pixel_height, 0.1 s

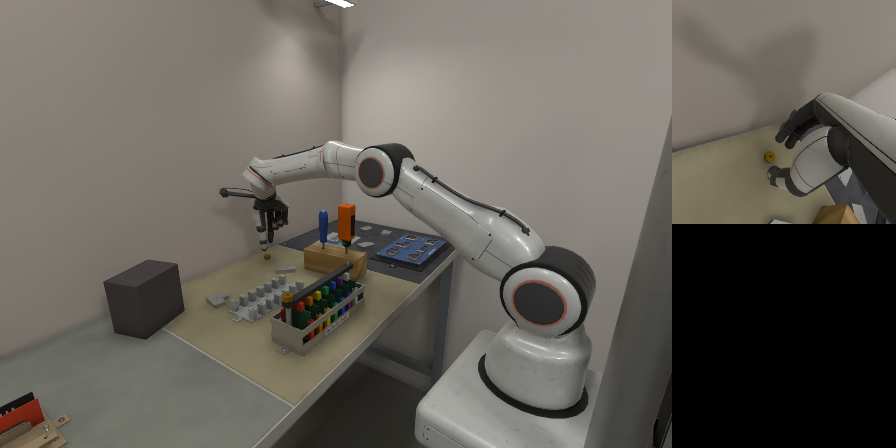R -241 421 1135, -1 100 5, -5 -5 100, 44, tips 21 34 176, 34 99 178, 9 99 178, -14 57 94, -30 56 84. Base. Camera 494, 0 30 95, 100 1 0

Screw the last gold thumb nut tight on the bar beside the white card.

R265244054499497499501t501500500i500500500m500501500r500500500l500500500 B500500500
